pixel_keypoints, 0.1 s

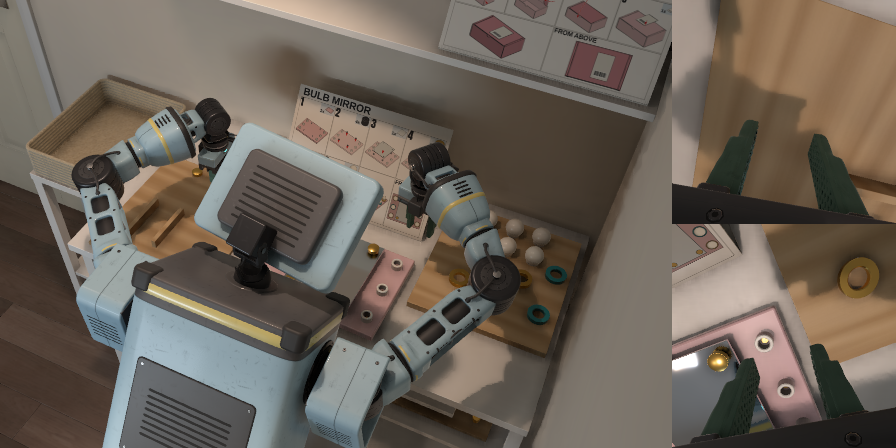R 198 7 1769, -1 68 74, 82 43 -38, 43. L -301 -118 1973, -2 67 74, -38 68 -63, 43. Base. Camera 1470, 2 -68 -74

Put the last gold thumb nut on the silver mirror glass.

R588449500 L366363517368426516374402517 B500500500
